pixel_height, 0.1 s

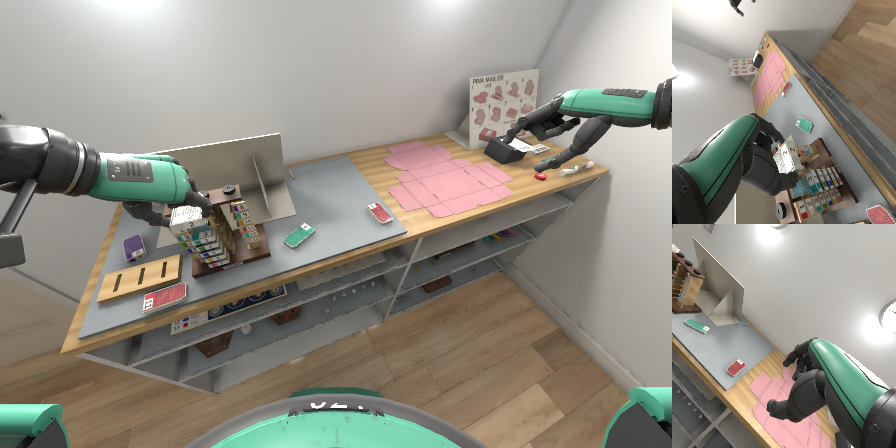R 345 208 371, -23 93 28, -59 -36 72, 38, tips 15 10 124, 15 83 125, 6 44 74, -10 40 66, -22 39 59. L -253 271 265, -19 93 32, -91 -4 -42, 27, tips 14 -17 124, 15 -75 125, 6 -45 63, -10 -43 56, -22 -42 51. Base. Head 0 45. Camera 547, 0 73 68, 100 0 0

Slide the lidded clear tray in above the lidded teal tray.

R526150339500500500501t501500500i500500500m500500500r500501500l500501500 L181236237509503502485t501480496i503520496m500500501r500500500l500500500 B500500500
